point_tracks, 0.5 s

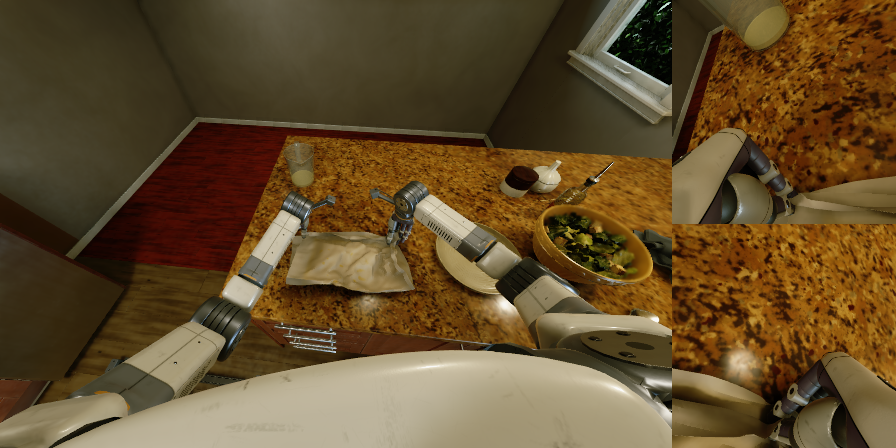R 189 54 791, -21 87 45, 37 -36 86, 0, tips 14 38 126, 21 48 125, 4 47 125, -12 47 122, -28 49 109. L -114 33 807, 9 73 67, 41 59 -70, 0, tips 9 -41 125, 18 -46 124, 6 -45 62, -10 -43 56, -22 -42 51. Base. Head -9 53. Camera 1598, 0 -60 -80
0: (399.9, 207.7, 0.737)
1: (388.0, 239.5, 0.782)
2: (389.0, 237.1, 0.799)
3: (0.014, 0.038, 0.126)
4: (0.021, 0.048, 0.125)
5: (0.004, 0.047, 0.125)
6: (-0.012, 0.047, 0.122)
7: (-0.028, 0.049, 0.109)
10: (296.5, 205.9, 0.726)
11: (304.3, 233.8, 0.800)
12: (302.5, 230.4, 0.814)
13: (0.009, -0.041, 0.125)
14: (0.018, -0.046, 0.124)
15: (0.006, -0.045, 0.062)
16: (-0.010, -0.043, 0.056)
17: (-0.022, -0.042, 0.051)
base: (0.000, 0.000, 0.000)
head: (-0.159, 0.926)

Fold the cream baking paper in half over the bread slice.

0: (400.0, 208.6, 0.739)
1: (388.3, 240.2, 0.785)
2: (389.2, 237.9, 0.802)
3: (0.016, 0.051, 0.123)
4: (0.021, 0.045, 0.124)
5: (0.004, 0.045, 0.124)
6: (-0.012, 0.048, 0.122)
10: (294.9, 204.3, 0.718)
11: (302.7, 232.7, 0.791)
12: (301.0, 229.3, 0.805)
13: (0.017, -0.066, 0.116)
14: (0.021, -0.029, 0.116)
15: (0.006, -0.045, 0.063)
16: (-0.010, -0.042, 0.056)
17: (-0.021, -0.041, 0.051)
head: (-0.161, 0.926)
